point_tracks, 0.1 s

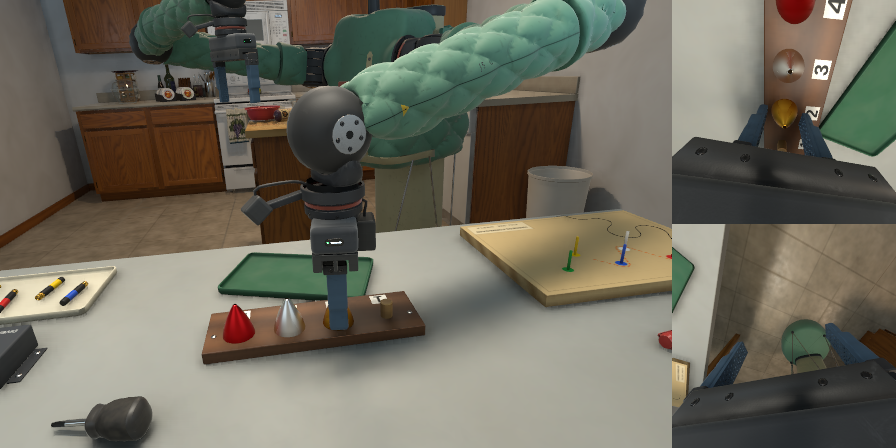R -211 -275 895, 5 94 35, -71 -21 67, 110. L 3 99 498, 5 94 35, 0 -35 94, 45. Camera 1102, -5 -94 -35
0: (230.3, 35.1, 0.853)
1: (255.1, 96.1, 0.851)
2: (222.0, 95.6, 0.938)
10: (332.8, 210.6, 0.457)
11: (337.3, 291.4, 0.529)
12: (337.8, 320.3, 0.467)

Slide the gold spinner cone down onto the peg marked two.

0: (230.4, 35.1, 0.853)
1: (255.2, 95.9, 0.851)
2: (222.0, 95.5, 0.939)
10: (331.5, 177.8, 0.446)
11: (336.1, 260.0, 0.532)
12: (336.5, 298.1, 0.442)
